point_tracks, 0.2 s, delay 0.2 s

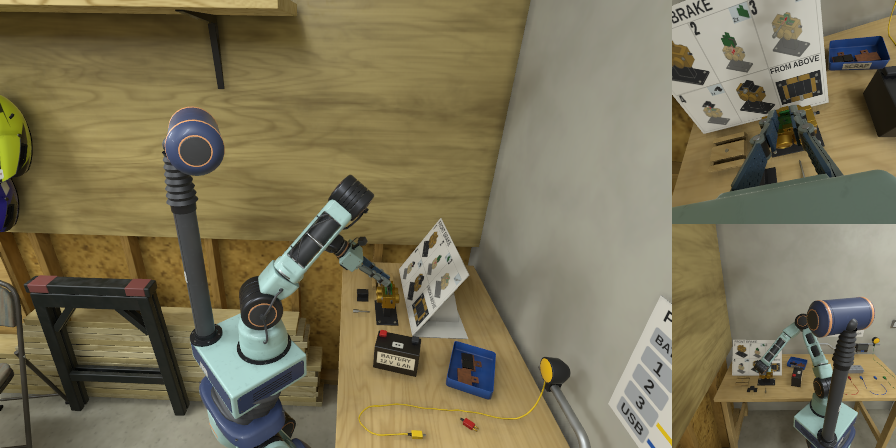R 172 196 1361, 78 57 25, -4 44 -90, 21. Camera 1781, 2 -90 -44
0: (357.2, 259.3, 1.332)
1: (382.5, 274.3, 1.380)
2: (383.4, 280.9, 1.343)

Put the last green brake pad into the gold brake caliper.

0: (357.2, 263.9, 1.340)
1: (382.6, 280.4, 1.378)
2: (383.0, 283.6, 1.360)
